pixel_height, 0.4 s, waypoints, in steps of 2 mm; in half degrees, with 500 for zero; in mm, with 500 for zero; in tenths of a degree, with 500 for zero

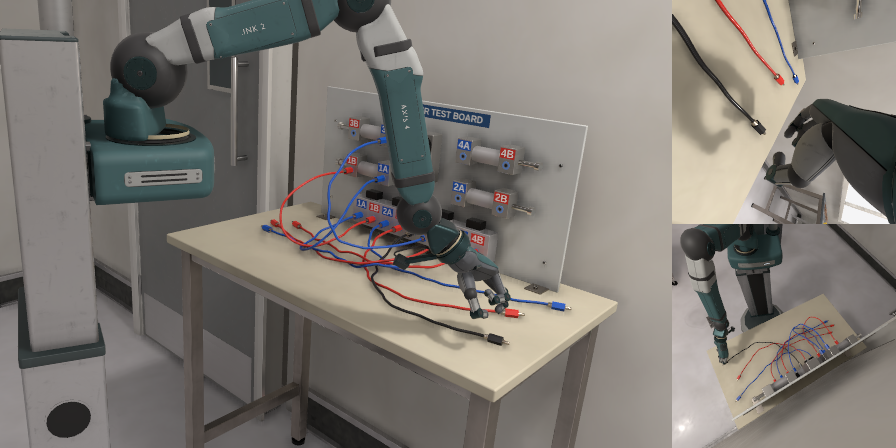R 307 483 1005, 36 81 -47, 75 5 66, 16, tips 17 25 106, 17 69 108, 6 43 74. Base. Camera 1396, 2 31 95, 100 -5 0

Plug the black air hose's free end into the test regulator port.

R493321452500500500499t500500500i500500500m500500500 B500500500
